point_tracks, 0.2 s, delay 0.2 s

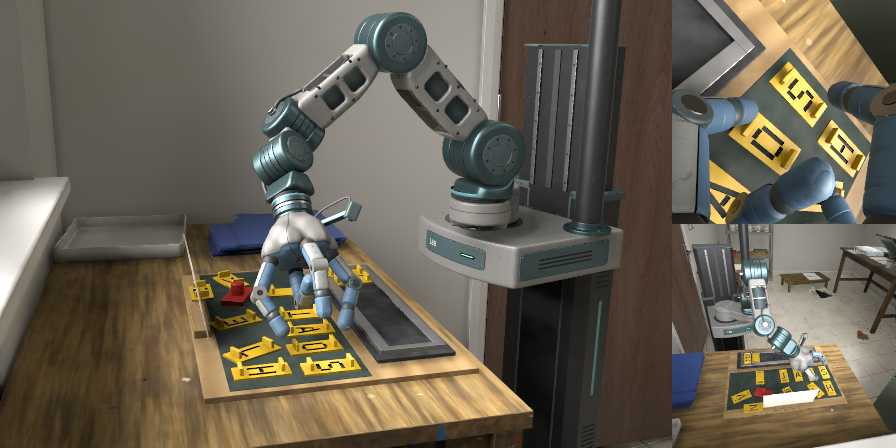R -32 136 1031, 19 90 -40, -95 7 -30, 68, tips 0 -44 158, 62 0 158, 0 44 158, 24 0 98. Camera 425, 1 -97 -24
0: (297.6, 242.3, 1.078)
1: (342.3, 317.5, 1.044)
2: (281.3, 324.3, 1.017)
3: (0.000, -0.044, 0.158)
4: (0.062, 0.000, 0.158)
5: (0.000, 0.044, 0.158)
6: (0.024, 0.000, 0.098)

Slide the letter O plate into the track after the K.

0: (297.9, 254.9, 1.083)
1: (342.2, 330.2, 1.048)
2: (281.9, 337.3, 1.022)
5: (0.000, 0.044, 0.157)
6: (0.023, 0.000, 0.098)
